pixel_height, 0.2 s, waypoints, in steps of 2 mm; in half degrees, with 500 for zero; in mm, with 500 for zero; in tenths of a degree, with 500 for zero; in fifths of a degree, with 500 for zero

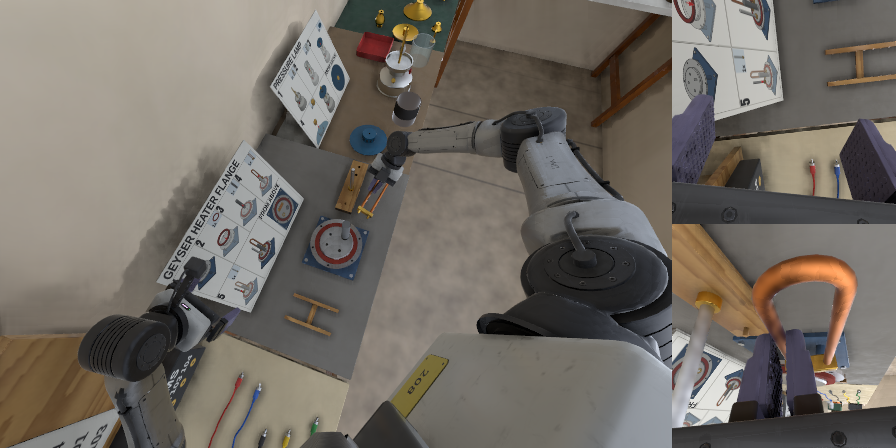R 129 784 441, -40 85 -34, 85 20 -49, 8. L -247 540 47, 17 90 41, 80 11 -59, 94. Base. Head -44 69. Camera 1684, 0 93 36, 100 0 0

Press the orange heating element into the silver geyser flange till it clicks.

R367182474524479518492 L210300572
